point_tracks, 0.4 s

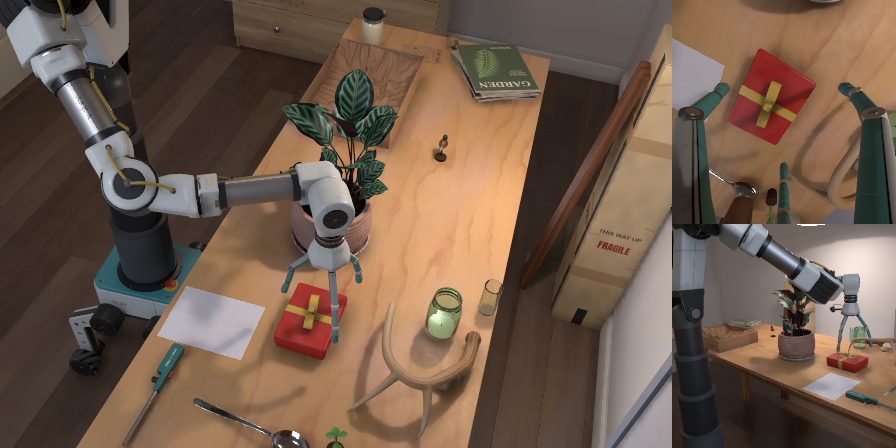R -21 168 1464, -5 69 72, 95 26 -19, 175, tips 0 -96 200, 83 48 200, -83 48 200. Base. Camera 1270, 4 -69 -72
0: (327.2, 264.6, 1.378)
1: (283.2, 288.1, 1.482)
2: (368.2, 313.2, 1.446)
3: (0.000, -0.096, 0.200)
4: (0.083, 0.048, 0.200)
5: (-0.083, 0.048, 0.200)
base: (0.000, 0.000, 0.000)

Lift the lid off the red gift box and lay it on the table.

0: (322.5, 281.6, 1.411)
1: (279.9, 303.2, 1.517)
2: (362.7, 328.6, 1.479)
